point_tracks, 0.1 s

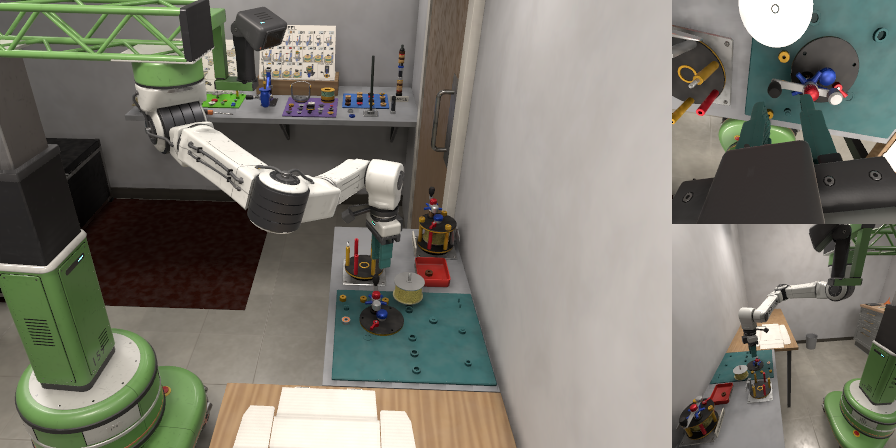R 113 86 1313, 0 86 51, 35 48 -80, 32. Base. Camera 897, 1 -86 -51
0: (382.5, 215.9, 1.252)
1: (375.7, 252.1, 1.334)
2: (384.6, 263.2, 1.292)
base: (0.000, 0.000, 0.000)

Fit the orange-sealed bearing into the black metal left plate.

0: (366.2, 224.9, 1.223)
1: (360.0, 261.2, 1.306)
2: (368.6, 272.9, 1.264)
